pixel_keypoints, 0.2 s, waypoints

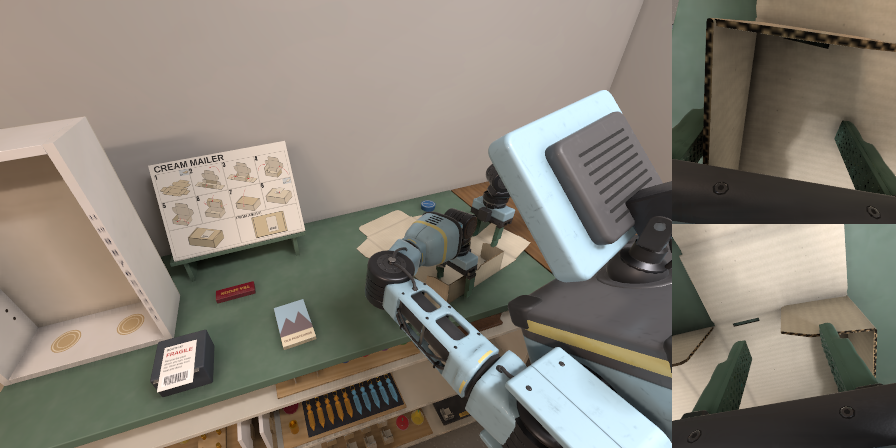R 471 42 1029, 2 84 53, 52 45 -72, 60. L 352 177 971, 12 85 51, -51 -39 77, 94. Base. Camera 753, -8 -81 -58

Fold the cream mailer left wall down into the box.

R655470505630507518662534491 L615542516599577515631607505 B500500500
